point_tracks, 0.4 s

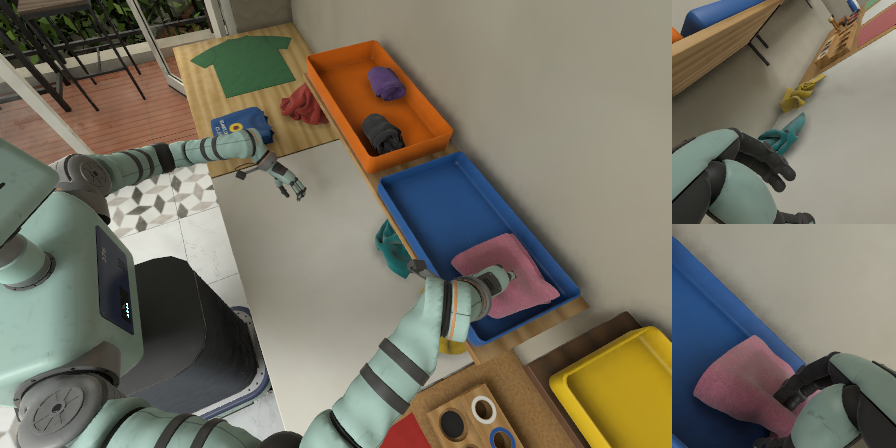R 269 113 579, 25 32 92, 88 -47 -7, 35, tips 12 17 104, 18 62 105, 4 67 105. L -133 -87 969, 19 64 74, -90 -19 39, 30, tips 12 -18 104, 18 -61 105, 3 -61 105. Base. Camera 1696, 1 -51 -86
0: (494.8, 272.9, 0.469)
1: (466.9, 291.0, 0.581)
2: (494.1, 277.3, 0.577)
3: (0.012, 0.017, 0.104)
4: (0.018, 0.062, 0.105)
5: (0.004, 0.067, 0.105)
10: (279.5, 164.6, 0.880)
11: (285.2, 193.7, 0.979)
12: (299.0, 196.1, 0.959)
13: (0.012, -0.018, 0.104)
14: (0.018, -0.061, 0.105)
15: (0.003, -0.061, 0.105)
base: (0.000, 0.000, 0.000)

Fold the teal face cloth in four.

0: (502.3, 266.0, 0.452)
1: (468.0, 287.9, 0.563)
2: (498.7, 272.6, 0.561)
3: (0.013, 0.013, 0.104)
4: (0.018, 0.066, 0.105)
5: (0.004, 0.068, 0.105)
10: (279.5, 164.6, 0.880)
11: (285.2, 193.7, 0.979)
12: (299.0, 196.2, 0.959)
14: (0.018, -0.060, 0.105)
15: (0.003, -0.060, 0.105)
